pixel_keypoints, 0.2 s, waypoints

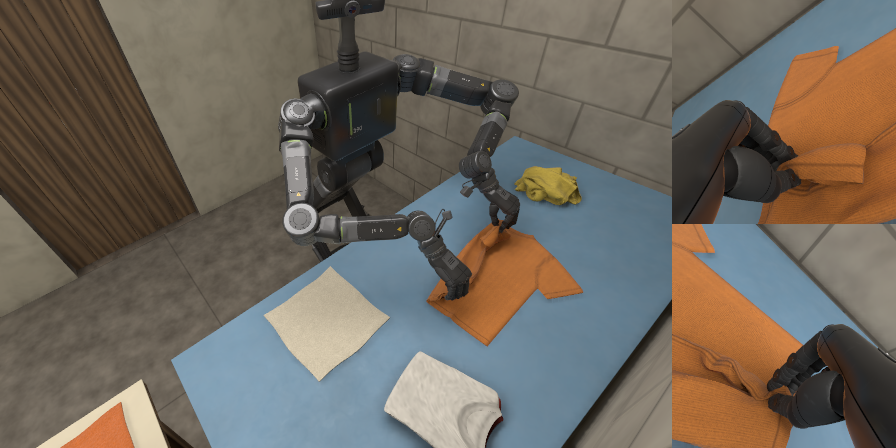R 327 182 1005, 14 75 64, 70 38 -60, 0, tips 14 36 125, 23 49 125, 3 52 126, -13 47 122, -27 49 109. L 520 10 1148, 17 75 64, -77 -30 56, 0, tips 15 -36 126, 23 -50 126, 3 -49 127, -13 -47 121, -28 -49 109. Base. Camera 1712, -9 -72 -69

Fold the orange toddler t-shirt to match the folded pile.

R614545502608588501615593501t503521492i497489495m501494497r500500500l500500500 L668451494660496494666499494t502480493i498510496m501507496r500500500l500500500 B500500500
